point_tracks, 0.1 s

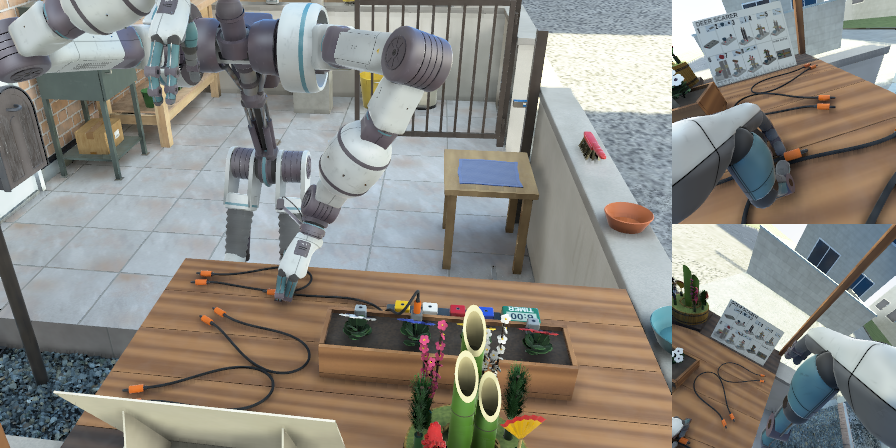R -304 -274 1215, 1 87 49, -19 48 -85, 119, tips 21 -14 152, 30 130 154, 6 130 155. L -139 179 1557, -31 81 49, 11 -49 87, 3, tips 25 -39 132, 27 -72 135, 9 -54 93. Camera 926, -2 -87 -50
0: (171.2, 20.2, 1.156)
1: (193.4, 73.5, 1.275)
2: (164.9, 94.2, 1.156)
3: (0.021, -0.014, 0.152)
4: (0.030, 0.130, 0.154)
5: (0.006, 0.130, 0.155)
10: (293.2, 256.9, 1.498)
11: (280.7, 291.7, 1.567)
12: (279.0, 297.1, 1.547)
13: (0.025, -0.039, 0.132)
14: (0.027, -0.072, 0.135)
15: (0.009, -0.054, 0.093)

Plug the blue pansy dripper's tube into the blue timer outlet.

0: (171.4, 20.1, 1.157)
1: (193.6, 73.3, 1.275)
2: (165.1, 94.0, 1.156)
10: (293.8, 256.8, 1.500)
11: (281.2, 291.9, 1.568)
12: (279.7, 296.6, 1.551)
13: (0.024, -0.042, 0.132)
14: (0.027, -0.069, 0.134)
15: (0.009, -0.054, 0.091)
